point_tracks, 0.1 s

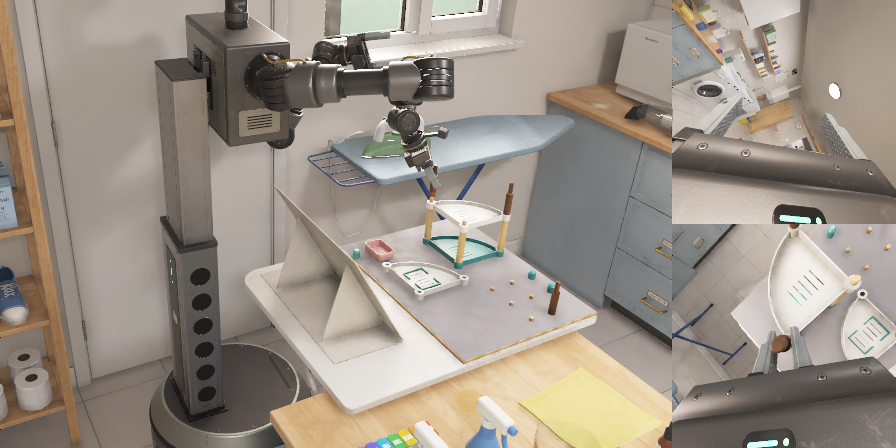R 281 -120 2100, 47 78 42, -2 48 -88, 19. L 162 -521 2218, 96 -4 -27, -25 -52 -82, 110. Base. Camera 2010, 4 -87 -48
0: (416.3, 145.9, 2.049)
1: (433.4, 177.8, 2.117)
2: (434.8, 183.7, 2.083)
10: (350.4, 52.9, 2.251)
11: (385.1, 33.2, 2.165)
12: (393.3, 64.1, 2.272)
base: (0.000, 0.000, 0.000)

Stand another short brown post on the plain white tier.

0: (416.1, 149.0, 2.054)
1: (433.5, 182.1, 2.113)
2: (434.2, 185.2, 2.095)
10: (350.5, 52.9, 2.250)
11: (385.1, 33.2, 2.165)
12: (393.3, 64.1, 2.271)
